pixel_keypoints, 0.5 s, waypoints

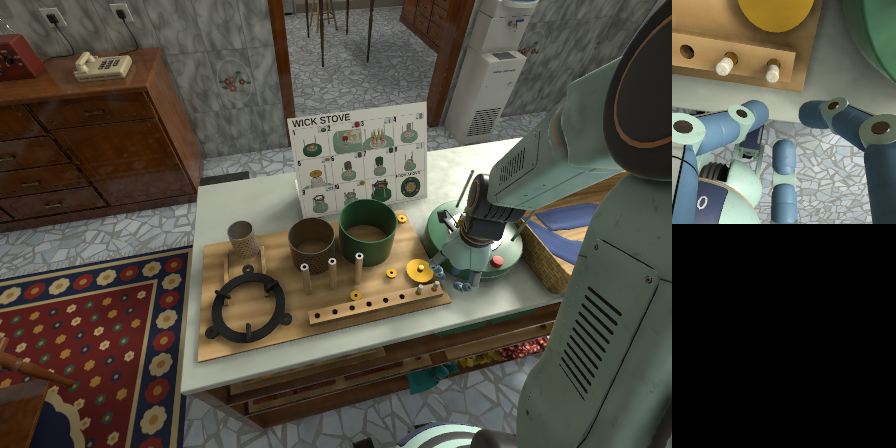R 265 120 682, 1 65 76, 99 10 -9, 26, tips 0 -21 147, 18 10 146, -18 11 146. Base. Head -12 50. Camera 1534, 0 -64 -77

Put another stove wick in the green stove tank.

R599540540575582535597586535t500500500i500500500m500500500
